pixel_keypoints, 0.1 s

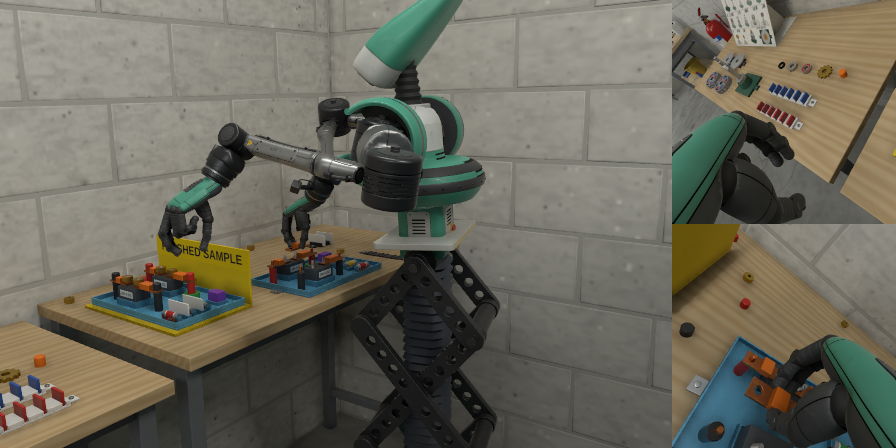R -103 51 1670, 2 98 20, -76 -12 64, 18, tips 15 31 124, 23 64 125, 6 64 125, -10 42 56, -22 42 51. L -282 43 1213, 3 98 20, 92 -11 37, 36, tips 15 -21 125, 23 -72 126, 7 -72 126, -10 -40 66, -22 -39 59. Base. Camera 502, -3 -98 -20

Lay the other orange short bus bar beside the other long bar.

R465471487471538490464537484t501519494i499490496m500491496r500501500l501499501 L349440500366529499340534501t500500500i500500500m500500500r500500499l500500500 B500500500
